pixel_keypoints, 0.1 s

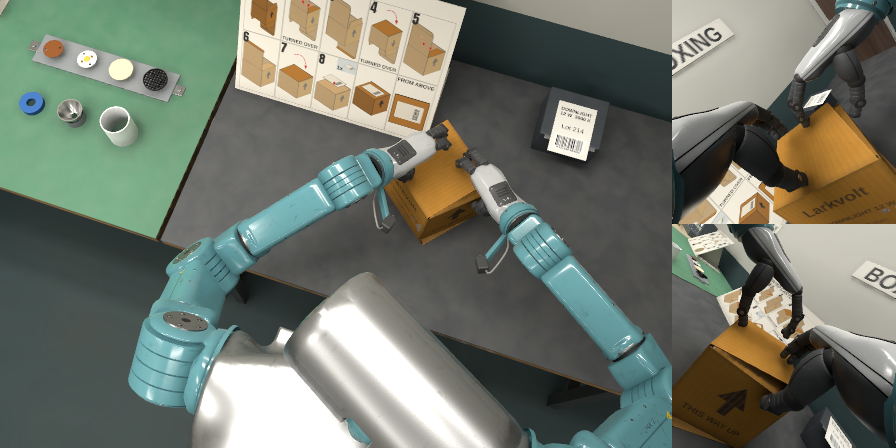R 242 -71 1228, -16 -11 98, -32 -93 -15, 65, tips 15 7 124, 21 87 125, 4 87 125. L 161 -114 1219, 32 5 95, -71 67 21, 68, tips 14 -6 125, 21 -89 125, 4 -89 125. Base. Camera 2102, 0 -32 -95

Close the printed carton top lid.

R658444501640474502625404501t500500500i500500500m500500500 L574391504569432504607378503t504502500i500500500m501501500 B500500500
